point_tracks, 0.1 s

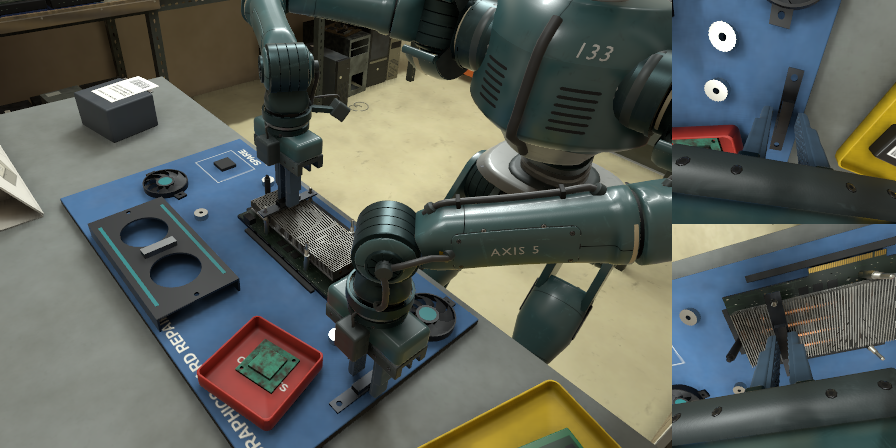R -76 -45 797, -5 78 63, 65 50 -58, 11. L 38 179 598, -5 78 63, 65 50 -58, 27. Base. Camera 544, 5 -78 -63
0: (286.2, 126.4, 0.722)
1: (281.7, 189.8, 0.806)
2: (293.2, 199.0, 0.788)
10: (376.7, 305.4, 0.522)
11: (380.6, 387.1, 0.584)
12: (353.7, 360.5, 0.611)
base: (0.000, 0.000, 0.000)

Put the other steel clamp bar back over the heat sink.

0: (286.2, 132.1, 0.728)
1: (283.7, 196.1, 0.809)
2: (291.2, 202.1, 0.797)
10: (376.5, 307.4, 0.525)
11: (380.4, 388.7, 0.586)
12: (353.6, 362.1, 0.613)
